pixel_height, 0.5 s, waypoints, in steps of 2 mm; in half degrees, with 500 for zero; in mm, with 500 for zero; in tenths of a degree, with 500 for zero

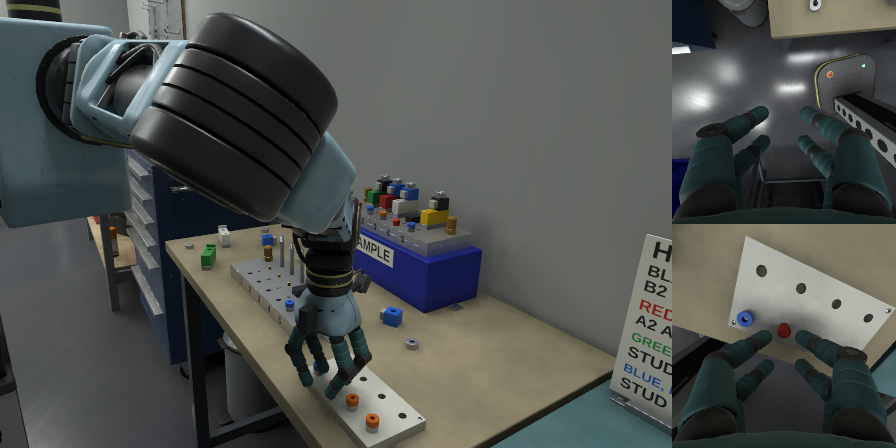R -3 389 539, 0 100 0, 81 0 -59, 23, tips 19 -20 131, 19 20 131, -19 20 131, -19 -19 131. L -550 257 1121, 0 100 0, 46 0 -89, 32, tips 19 24 131, 19 -24 131, -19 -24 131, -19 24 131. Base. Camera 1288, 1 30 95, 100 -2 0

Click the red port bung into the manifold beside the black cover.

R326386441500500500490t500506500i500496500m500493500r500506500 L111181515500500500501t500500500i500500500m500500500r500500500 B500500500
